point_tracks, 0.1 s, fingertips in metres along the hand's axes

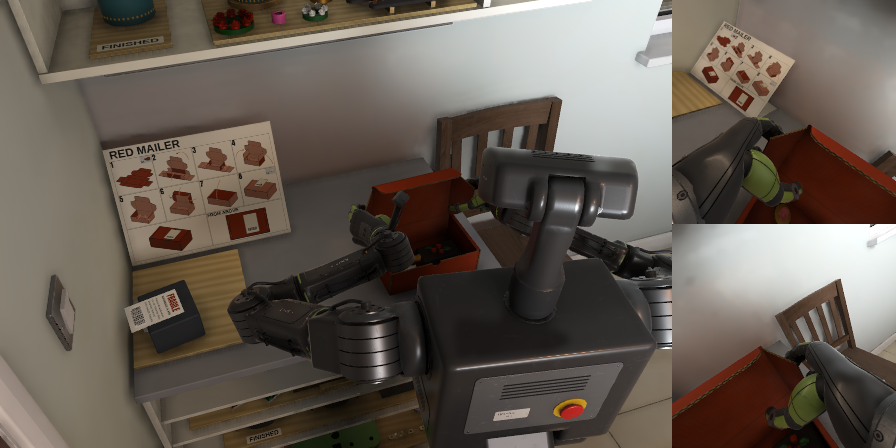R 297 -64 1331, -74 11 66, 48 -61 63, 64, tips 15 8 124, 22 89 123, 7 85 125, -10 40 62, -22 40 55. L 101 -19 1292, 40 -16 90, 90 27 -34, 63, tips 15 -9 124, 23 -91 122, 6 -83 125, -10 -40 63, -22 -39 57. Base. Camera 1794, -3 -75 -66
0: (505.2, 188.9, 1.252)
1: (452.1, 206.7, 1.304)
2: (463.9, 186.6, 1.358)
3 thumb: (0.015, 0.008, 0.124)
4 index: (0.022, 0.089, 0.123)
5 middle: (0.007, 0.085, 0.125)
6 ring: (-0.010, 0.040, 0.062)
7 little: (-0.022, 0.040, 0.055)
10: (360.0, 223.2, 1.183)
11: (394.9, 219.8, 1.277)
12: (362.0, 210.3, 1.306)
13 thumb: (0.015, -0.009, 0.124)
14 index: (0.023, -0.091, 0.122)
15 middle: (0.006, -0.083, 0.125)
16 ring: (-0.010, -0.040, 0.063)
17 little: (-0.022, -0.039, 0.057)
base: (0.000, 0.000, 0.000)

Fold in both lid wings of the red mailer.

0: (503.5, 189.4, 1.250)
1: (450.6, 208.3, 1.300)
2: (461.6, 188.0, 1.355)
4 index: (0.023, 0.086, 0.125)
5 middle: (0.006, 0.088, 0.126)
6 ring: (-0.010, 0.041, 0.064)
7 little: (-0.021, 0.038, 0.058)
10: (362.7, 223.0, 1.183)
11: (397.9, 220.0, 1.276)
12: (365.2, 210.2, 1.306)
14 index: (0.023, -0.085, 0.125)
15 middle: (0.006, -0.088, 0.124)
16 ring: (-0.010, -0.040, 0.066)
17 little: (-0.021, -0.039, 0.059)
